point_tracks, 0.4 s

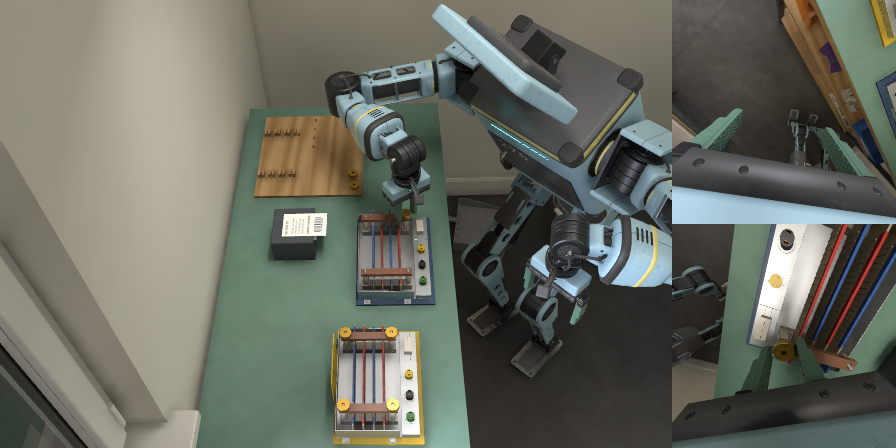R 180 -31 1794, 7 65 76, -87 41 -27, 35. L 452 160 1462, 7 64 76, -65 -55 53, 110. Base. Camera 1445, -7 -65 -76
0: (405.3, 178.5, 1.703)
1: (413.8, 206.7, 1.802)
2: (395.9, 215.3, 1.787)
10: (560.7, 265.0, 1.370)
11: (526.2, 280.6, 1.496)
12: (576.4, 318.5, 1.427)
base: (0.000, 0.000, 0.000)

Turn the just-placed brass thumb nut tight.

0: (405.6, 178.3, 1.704)
1: (406.4, 203.2, 1.812)
2: (403.2, 218.8, 1.778)
10: (560.7, 265.1, 1.370)
11: (526.2, 280.6, 1.495)
12: (576.4, 318.6, 1.427)
